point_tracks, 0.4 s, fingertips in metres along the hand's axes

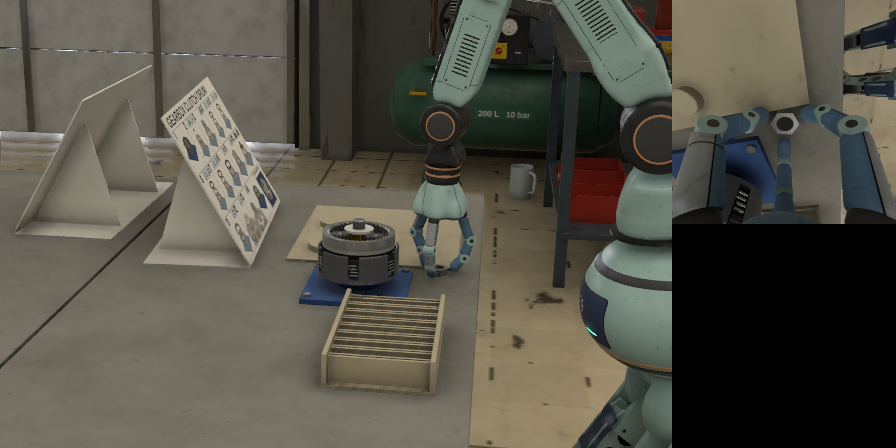R 176 68 1945, -2 95 31, 63 25 -74, 43, tips 0 -28 146, 26 15 146, -26 15 147. Base. Camera 644, 1 -96 -29
0: (440.2, 196.2, 1.908)
1: (424.1, 257.4, 1.968)
2: (449.2, 267.6, 1.922)
3 thumb: (0.000, -0.028, 0.146)
4 index: (0.026, 0.015, 0.146)
5 middle: (-0.026, 0.015, 0.147)
base: (0.000, 0.000, 0.000)

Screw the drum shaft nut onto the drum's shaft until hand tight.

0: (440.3, 198.2, 1.909)
1: (426.0, 260.1, 1.966)
2: (448.9, 269.1, 1.924)
3 thumb: (0.000, -0.027, 0.146)
4 index: (0.022, 0.013, 0.146)
5 middle: (-0.022, 0.013, 0.145)
